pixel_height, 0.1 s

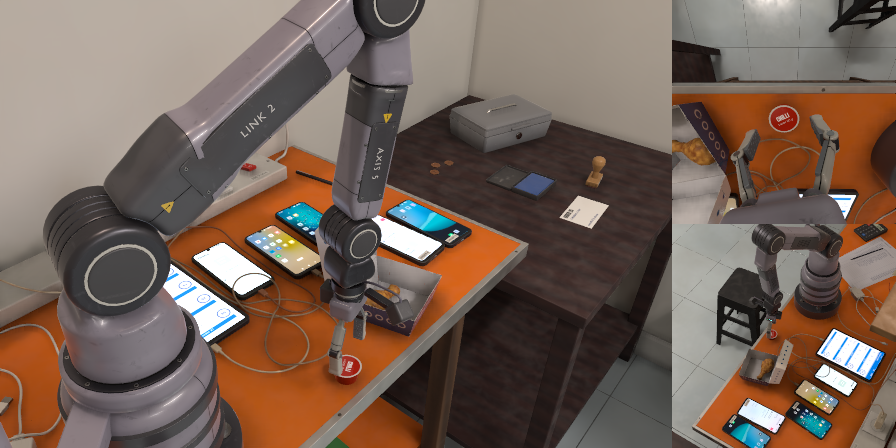R 17 627 618, 0 100 0, -44 0 -90, 64. Camera 684, 0 56 83, 100 0 0

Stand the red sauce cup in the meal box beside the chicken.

R346361033
